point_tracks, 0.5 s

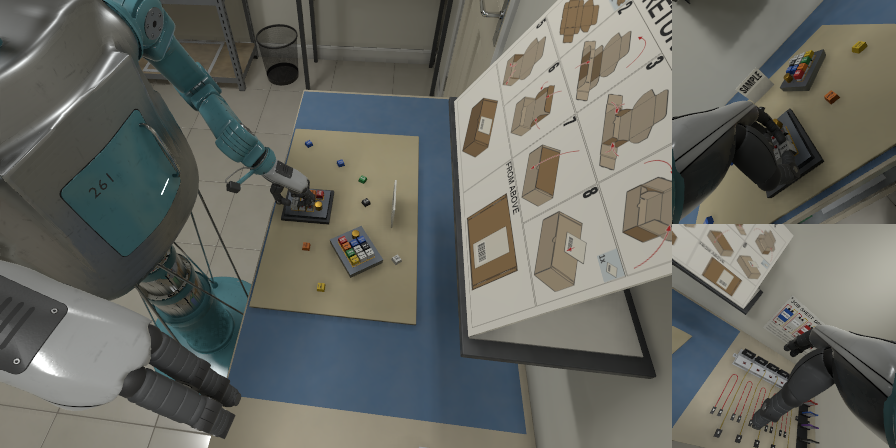R -132 107 281, 3 56 83, 95 25 -20, 96, tips 15 -12 123, 21 106 124, 4 106 125. L -100 -47 985, 3 56 83, -100 -6 8, 7, tips 17 -30 107, 18 -61 109, 6 -43 67. Base. Camera 818, -3 -56 -83
0: (37.6, 311.0, 0.182)
1: (80.7, 349.6, 0.293)
2: (220.9, 403.0, 0.270)
3: (0.015, -0.012, 0.123)
4: (0.021, 0.106, 0.124)
5: (0.004, 0.106, 0.125)
10: (288.3, 171.6, 0.885)
11: (289.2, 203.7, 0.986)
12: (300.0, 204.3, 0.983)
13: (0.017, -0.030, 0.107)
14: (0.018, -0.061, 0.109)
15: (0.006, -0.043, 0.067)
base: (0.000, 0.000, 0.000)

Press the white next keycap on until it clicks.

10: (287.5, 167.9, 0.875)
11: (288.5, 200.7, 0.975)
12: (299.4, 201.3, 0.973)
13: (0.017, -0.031, 0.107)
14: (0.018, -0.063, 0.108)
15: (0.006, -0.043, 0.074)
